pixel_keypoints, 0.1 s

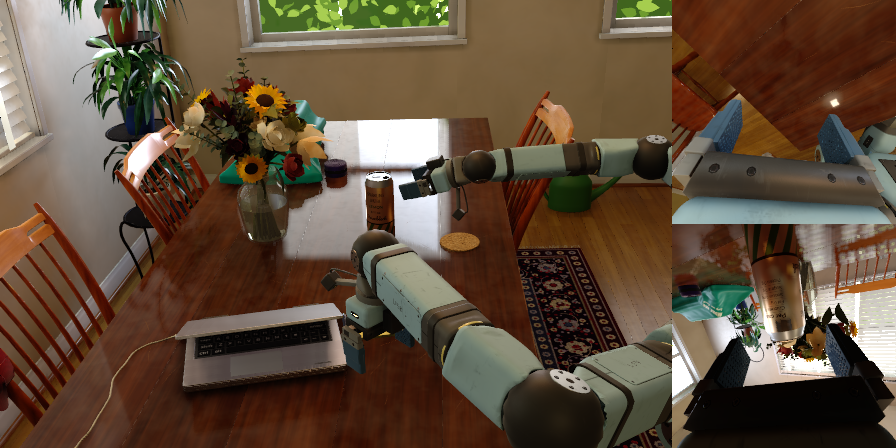R 186 -99 1749, -85 19 49, -38 43 -82, 94. L 72 202 1158, 6 90 43, 79 -31 53, 94. Camera 1606, -6 -90 -43

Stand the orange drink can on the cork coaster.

R619421500581425500567452500 L541589500
